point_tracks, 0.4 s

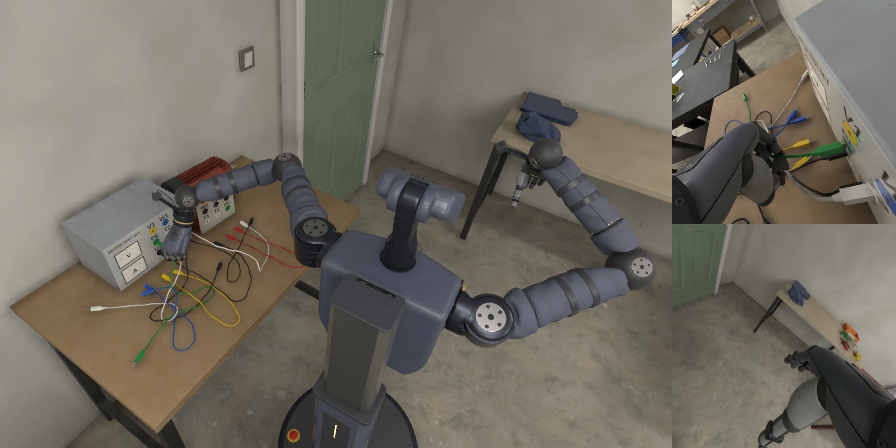R 521 -87 1189, -7 73 68, 49 -57 66, 96, tips 15 -12 123, 21 106 124, 4 106 125, -13 107 122, -28 104 102. L -513 104 1345, -10 56 82, 36 -75 55, 0, tips 11 -50 103, 21 -43 104, 6 -45 63, -10 -43 56, -22 -42 51. Base. Camera 1107, 7 -73 -68
0: (533.4, 157.4, 1.108)
1: (512.8, 203.5, 1.151)
2: (521.1, 182.4, 1.227)
3: (0.015, -0.012, 0.123)
4: (0.021, 0.106, 0.124)
5: (0.004, 0.106, 0.125)
6: (-0.013, 0.107, 0.122)
7: (-0.028, 0.104, 0.102)
10: (167.8, 235.3, 1.246)
11: (178.1, 252.7, 1.350)
12: (174.6, 257.6, 1.339)
13: (0.011, -0.050, 0.103)
14: (0.021, -0.043, 0.104)
15: (0.006, -0.045, 0.063)
16: (-0.010, -0.043, 0.056)
17: (-0.022, -0.042, 0.051)
base: (0.000, 0.000, 0.000)

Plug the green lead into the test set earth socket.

0: (533.7, 157.5, 1.107)
1: (513.0, 203.5, 1.151)
2: (521.2, 182.4, 1.227)
10: (168.4, 236.0, 1.244)
11: (178.7, 253.3, 1.348)
12: (175.2, 258.3, 1.337)
13: (0.019, -0.058, 0.098)
14: (0.023, -0.035, 0.098)
16: (-0.010, -0.043, 0.055)
17: (-0.021, -0.041, 0.051)
